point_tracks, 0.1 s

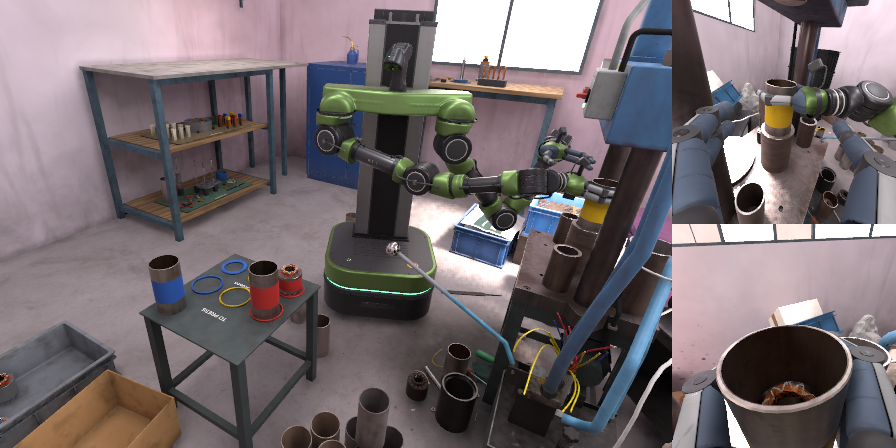R 800 -83 1087, 86 29 -41, -50 37 -78, 39, tips 0 -31 144, 12 25 143, -12 26 144. L 761 -197 1249, 0 51 -86, -100 -4 -2, 110, tips 0 64 145, 12 -63 147, -12 -63 147. Base. Camera 1119, 4 -89 -45
0: (571.3, 183.0, 1.136)
1: (617.9, 190.6, 1.110)
2: (619.6, 197.0, 1.063)
3: (0.000, -0.031, 0.144)
4: (0.012, 0.025, 0.143)
5: (-0.012, 0.026, 0.144)
10: (551.8, 149.4, 1.353)
11: (549.9, 161.5, 1.248)
12: (589.4, 163.1, 1.251)
13: (0.000, 0.064, 0.145)
14: (0.012, -0.063, 0.147)
15: (-0.012, -0.063, 0.147)
base: (0.000, 0.000, 0.000)

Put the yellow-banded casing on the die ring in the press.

0: (571.1, 183.9, 1.138)
1: (617.1, 190.8, 1.122)
2: (619.4, 200.0, 1.056)
3: (0.000, -0.045, 0.145)
4: (0.012, 0.043, 0.146)
5: (-0.012, 0.043, 0.146)
10: (551.9, 149.4, 1.352)
11: (549.9, 161.5, 1.248)
12: (589.6, 163.1, 1.251)
